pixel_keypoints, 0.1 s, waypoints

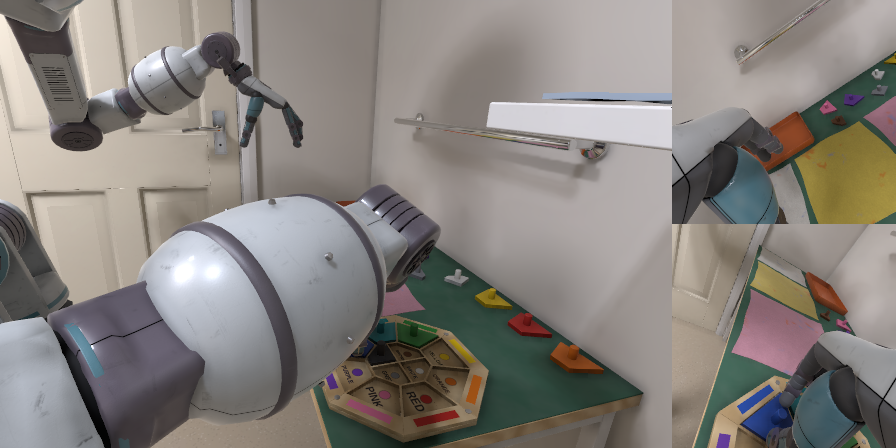R 34 173 598, -3 93 37, 5 -36 93, 15, tips 22 33 153, 23 83 155, 9 55 93. L -176 -225 1024, -3 95 31, -96 6 -28, 119, tips 21 14 152, 30 -130 154, 6 -130 154. Base. Camera 1128, 3 -95 -31

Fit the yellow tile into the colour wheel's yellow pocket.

R528534487t500499500m500500500 L434306500 B500500500
